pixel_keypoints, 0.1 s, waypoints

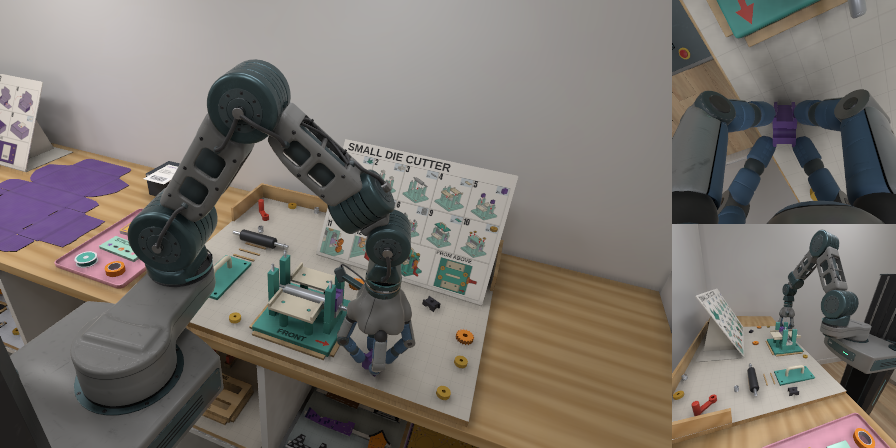R 70 243 862, -5 85 52, 100 4 3, 31, tips 0 -25 157, 26 0 157, 0 26 157, -25 0 157. Base. Camera 711, 5 -85 -52

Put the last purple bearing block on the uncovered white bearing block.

R545596475528672477548672477t500503499i494500498m500493498r506500497 B500500500
